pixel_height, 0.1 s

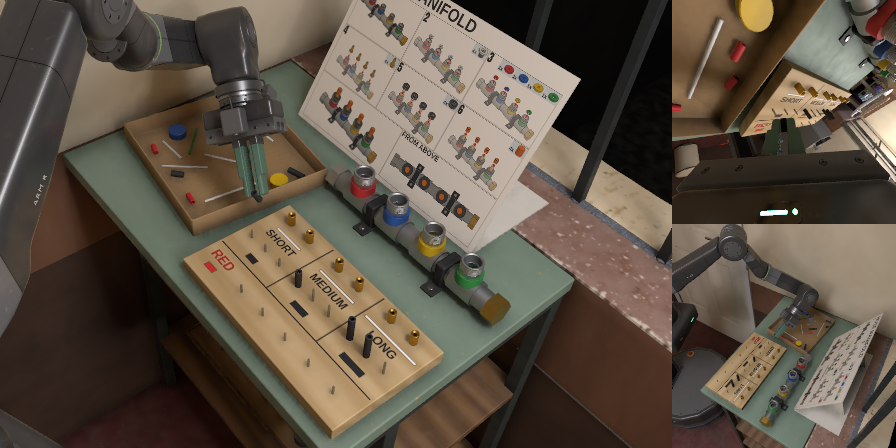R -67 770 813, 22 68 -70, 91 -40 -11, 9. Base. Camera 855, 5 72 70, 100 -7 0

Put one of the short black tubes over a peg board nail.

R252194082491487510491 B500500500
